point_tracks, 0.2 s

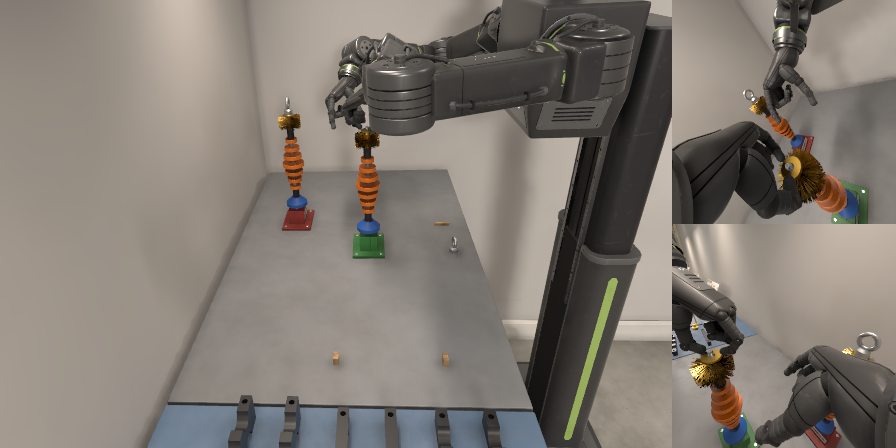R 28 -252 1180, 30 95 -5, -89 26 -37, 47, tips 13 -1 105, 12 79 106, 6 36 62, -8 34 55, -18 33 50. L 64 -209 1079, 9 84 54, 73 31 -61, 12, tips 14 -22 91, 14 -55 92, 6 -37 56, -8 -35 50, -18 -34 46. Base. Camera 663, -4 -87 -49
0: (332.1, 75.2, 1.186)
1: (358.3, 118.5, 1.192)
2: (334.4, 123.3, 1.168)
3: (0.013, -0.001, 0.105)
4: (0.012, 0.079, 0.106)
5: (0.006, 0.036, 0.062)
6: (-0.008, 0.034, 0.055)
7: (-0.018, 0.033, 0.050)
10: (360.2, 77.0, 1.014)
11: (369.0, 131.7, 1.069)
12: (358.3, 129.0, 1.088)
13: (0.014, -0.022, 0.091)
14: (0.014, -0.055, 0.092)
15: (0.006, -0.037, 0.056)
16: (-0.008, -0.035, 0.050)
17: (-0.018, -0.034, 0.046)
base: (0.000, 0.000, 0.000)

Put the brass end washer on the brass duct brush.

0: (332.0, 75.2, 1.186)
1: (358.3, 118.5, 1.192)
2: (334.3, 123.3, 1.167)
5: (0.006, 0.037, 0.062)
6: (-0.009, 0.034, 0.056)
10: (360.3, 78.3, 1.015)
11: (368.4, 132.7, 1.071)
12: (359.1, 130.3, 1.088)
13: (0.014, -0.024, 0.089)
14: (0.015, -0.050, 0.090)
17: (-0.018, -0.034, 0.045)
